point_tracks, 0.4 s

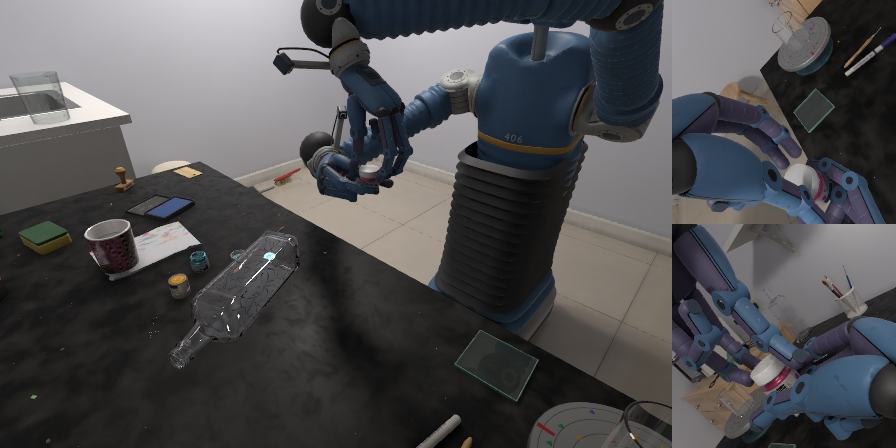R 75 -67 618, 80 33 -50, -59 35 -72, 8, tips 16 30 145, 15 70 142, 6 37 69, -9 36 58. L 52 -94 596, 2 85 52, -70 -36 62, 51, tips 15 -8 144, 24 -74 143, 6 -74 142, -9 -32 70. Camera 459, -1 -86 -50
0: (323.6, 165.4, 0.678)
1: (383.4, 181.2, 0.629)
2: (375.0, 185.8, 0.608)
3: (0.016, 0.030, 0.145)
4: (0.015, 0.070, 0.142)
5: (0.006, 0.037, 0.069)
6: (-0.009, 0.036, 0.058)
10: (368.9, 88.8, 0.533)
11: (351.3, 160.1, 0.618)
12: (383.8, 171.5, 0.574)
13: (0.015, -0.008, 0.144)
14: (0.024, -0.074, 0.143)
15: (0.006, -0.074, 0.142)
16: (-0.009, -0.032, 0.070)

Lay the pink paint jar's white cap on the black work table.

0: (323.6, 165.2, 0.678)
1: (382.2, 181.6, 0.626)
2: (376.2, 184.8, 0.611)
3: (0.016, 0.043, 0.144)
4: (0.017, 0.052, 0.137)
5: (0.007, 0.037, 0.067)
6: (-0.009, 0.036, 0.057)
10: (370.3, 87.3, 0.534)
11: (370.0, 156.5, 0.626)
12: (366.4, 172.9, 0.566)
16: (-0.009, -0.032, 0.069)
